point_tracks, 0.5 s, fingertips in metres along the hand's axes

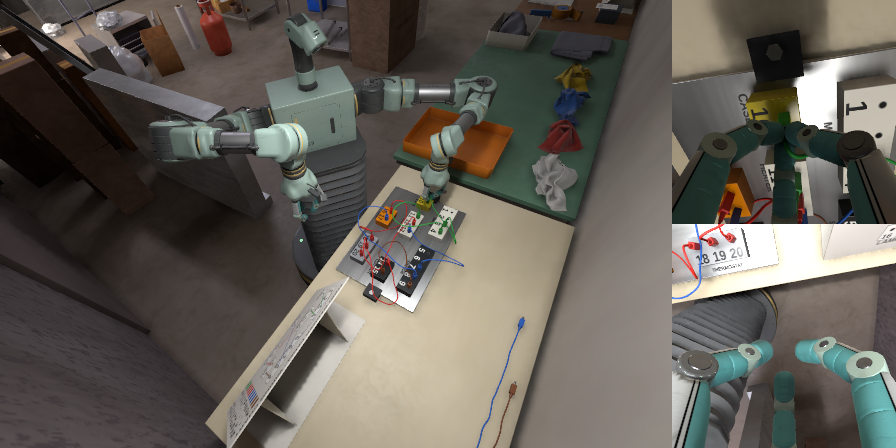R -84 -39 847, 10 59 80, -96 28 -8, 23, tips 0 -19 146, 17 9 147, -17 10 147. L 345 -105 1112, 6 58 81, 97 15 -19, 2, tips 0 10 146, 8 -4 146, -8 -4 145. Base. Camera 947, -10 -59 -80
0: (296.4, 179.2, 0.751)
1: (312.5, 207.2, 0.849)
2: (297.9, 211.4, 0.845)
3 thumb: (0.000, -0.019, 0.146)
4 index: (0.017, 0.009, 0.147)
5 middle: (-0.017, 0.010, 0.147)
10: (435.1, 171.2, 1.015)
11: (431.5, 195.1, 1.110)
12: (425.3, 194.3, 1.114)
13 thumb: (0.000, 0.010, 0.146)
14 index: (0.008, -0.004, 0.146)
15 middle: (-0.008, -0.004, 0.145)
base: (0.000, 0.000, 0.000)

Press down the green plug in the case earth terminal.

0: (296.5, 179.3, 0.751)
1: (312.6, 207.2, 0.849)
2: (298.0, 211.4, 0.845)
10: (434.9, 171.9, 1.020)
11: (431.2, 195.6, 1.115)
12: (425.2, 194.8, 1.119)
13 thumb: (0.000, 0.011, 0.146)
14 index: (0.007, -0.004, 0.146)
15 middle: (-0.007, -0.004, 0.145)
